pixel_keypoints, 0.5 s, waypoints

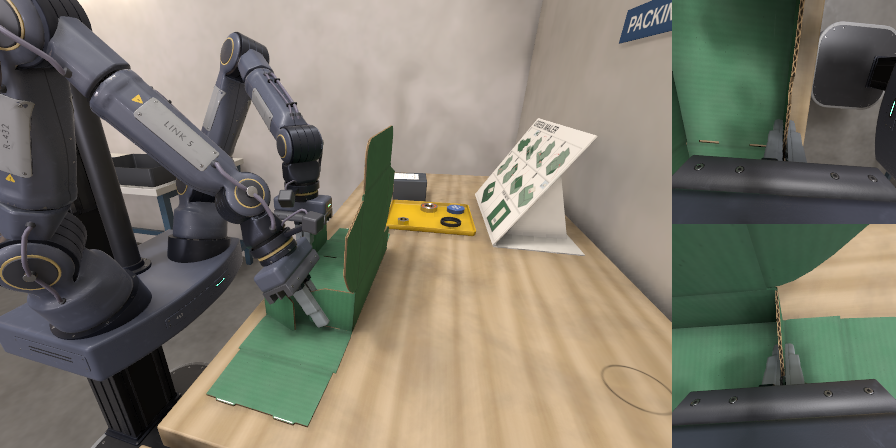R -23 149 517, 52 84 18, -30 38 -88, 3. L -66 55 691, 1 92 39, -95 -11 29, 3. Base. Camera 359, -2 -92 -38

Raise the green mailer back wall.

R445552505486637503482648511 L467460501459536506481541496 B500500500
